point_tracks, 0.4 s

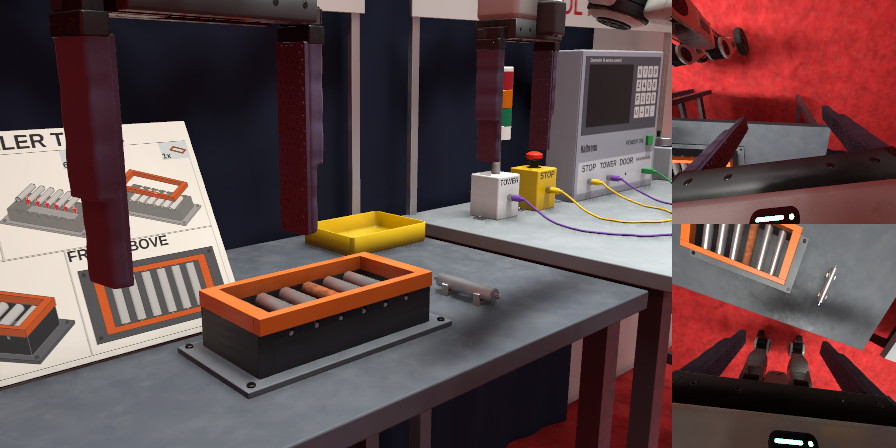R 211 -92 789, 1 98 22, 63 -18 76, 128. L -68 6 386, 1 98 22, -63 18 -76, 128. Base. Camera 331, -1 -98 -22
0: (519.8, 37.9, 0.763)
1: (485.7, 150.0, 0.733)
2: (540.0, 138.8, 0.845)
10: (205.5, 14.7, 0.360)
11: (101.3, 261.8, 0.330)
12: (302.5, 211.9, 0.442)
base: (0.000, 0.000, 0.000)

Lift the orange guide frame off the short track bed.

0: (520.7, 37.6, 0.763)
1: (486.5, 149.7, 0.733)
2: (540.7, 138.6, 0.845)
10: (207.2, 14.6, 0.361)
11: (103.2, 261.0, 0.331)
12: (303.7, 211.7, 0.443)
base: (0.062, 0.005, 0.147)
